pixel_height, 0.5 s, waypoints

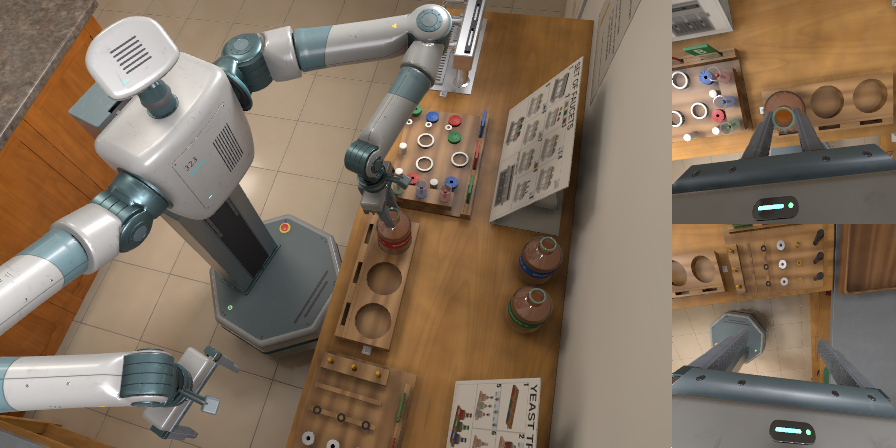R -384 962 123, 0 100 0, -52 0 -85, 128. L -19 1166 603, 19 98 -6, -28 0 -96, 38. Base. Camera 1345, -13 89 45, 99 14 0

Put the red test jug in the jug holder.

R211398383500500500500 L391216172501500500463 B500500500
